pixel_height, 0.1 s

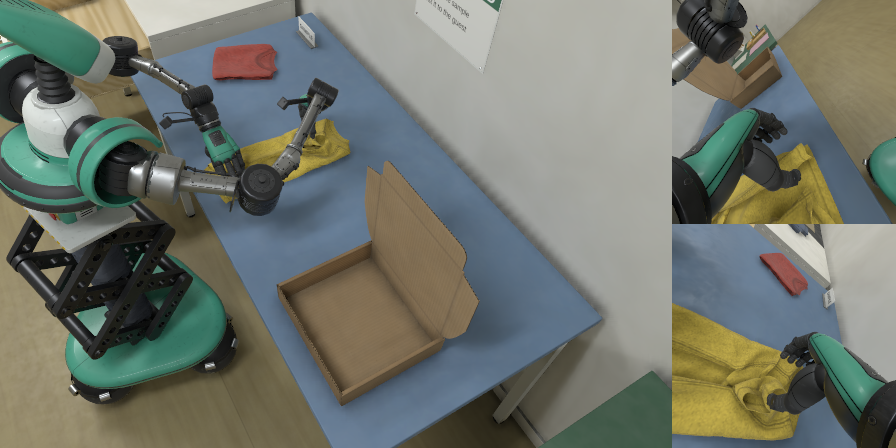R -66 1107 1198, 1 100 -3, -30 3 95, 60, tips 15 9 124, 21 84 125, 4 84 125, -13 85 121, -28 87 109. L -292 1120 1005, 5 99 -11, -54 12 83, 60, tips 15 -10 124, 21 -84 125, 4 -84 125, -13 -85 122, -27 -87 109. Base. Camera 1194, 1 80 60, 100 -1 0

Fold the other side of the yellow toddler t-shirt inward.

R309126088514500509501t500501500i500499500m500500500r500499500l500500500 L224177076515500509499t500500500i500500500m500500500r500500500 B500500500
